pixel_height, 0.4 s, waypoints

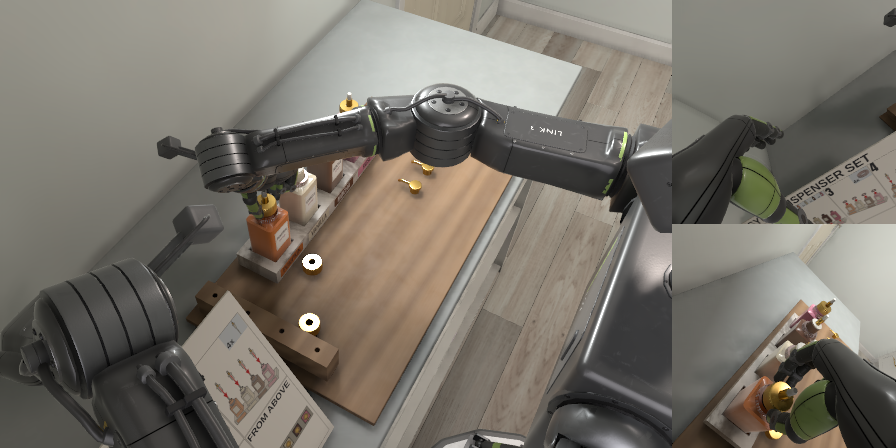R -121 760 656, 0 100 0, 37 0 93, 29, tips 14 24 124, 24 68 125, 5 69 125, -10 43 56, -22 42 51. L -216 509 243, 0 100 0, 86 0 -51, 96, tips 15 12 123, 21 -106 124, 4 -106 125, -13 -107 122, -28 -104 102. Base. Camera 920, -1 78 63, 100 1 0

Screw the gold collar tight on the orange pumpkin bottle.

R263201158500501500518t501492500i500509500m500508500r500497505l500498503 L096369411t500500500 B500500500
